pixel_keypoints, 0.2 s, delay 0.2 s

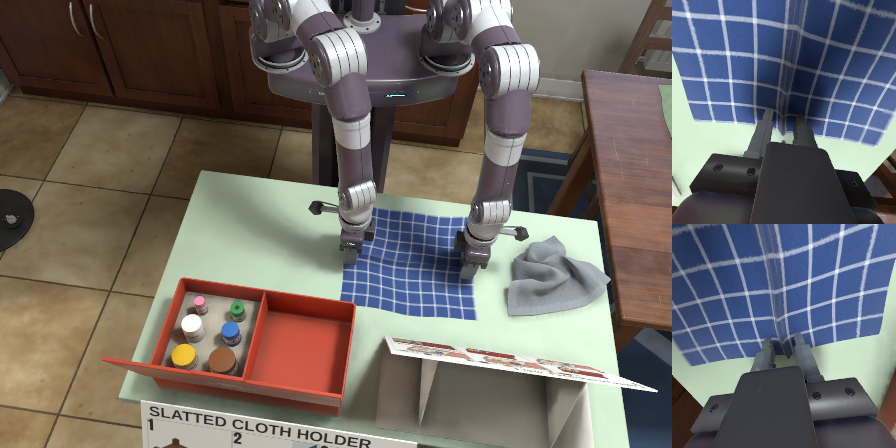R 36 66 1358, -3 58 81, -15 80 -58, 31. L 300 98 1344, -2 58 81, 15 -80 58, 31. Base. Camera 1155, 3 -58 -81

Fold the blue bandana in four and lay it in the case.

R517497503515534498513551507 L641520503630553500629575505 B500500500
